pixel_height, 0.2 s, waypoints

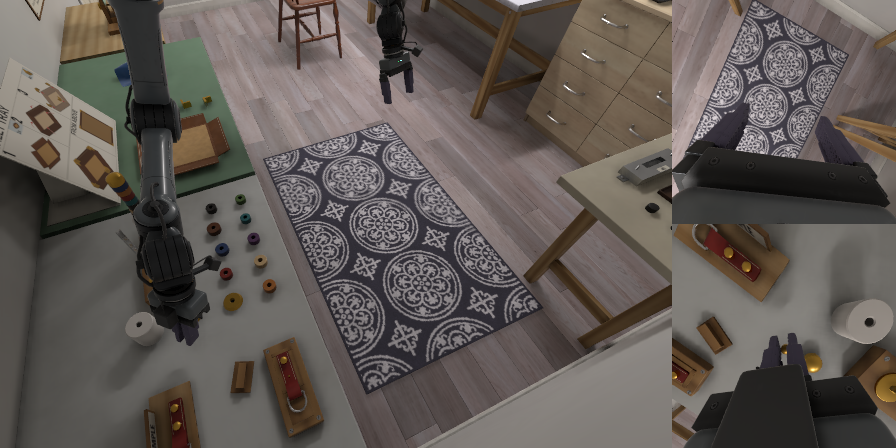R -315 685 228, -11 94 -31, -94 0 33, 13. L 203 667 1038, 22 93 -30, -78 -2 -63, 94. Camera 741, -1 80 59, 100 2 0

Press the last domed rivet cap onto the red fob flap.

R202339069500482500487 L398093075
